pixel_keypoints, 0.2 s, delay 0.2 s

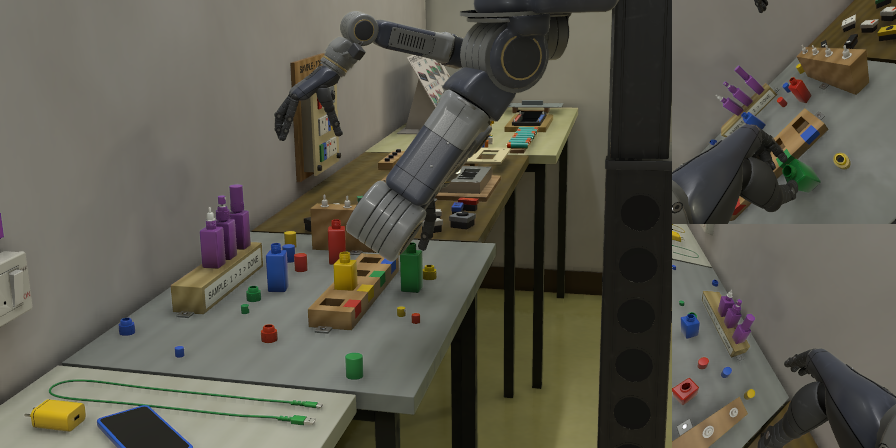R -53 -190 1991, 4 97 26, -98 8 -18, 96, tips 15 -12 123, 21 106 124, 4 106 125, -13 107 122, -28 104 102. L 134 32 1726, 5 96 26, 89 8 -46, 17, tips 15 -25 124, 15 -70 125, 7 -43 74, -10 -40 66, -21 -39 60. Base. Camera 576, -4 -96 -26

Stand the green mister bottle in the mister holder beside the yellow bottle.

R471276500 L571431500578529502568527499t500489501i501511501m500500500r500500500l500500500 B500500500
